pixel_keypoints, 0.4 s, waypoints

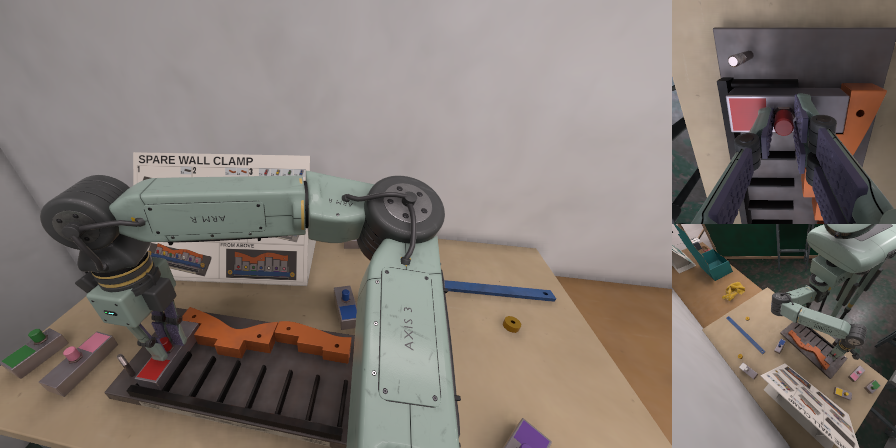R -280 194 457, 0 85 53, 18 -52 83, 18. Base. Camera 480, 0 -84 -54

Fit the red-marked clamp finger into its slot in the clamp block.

R301598503325685519334669487
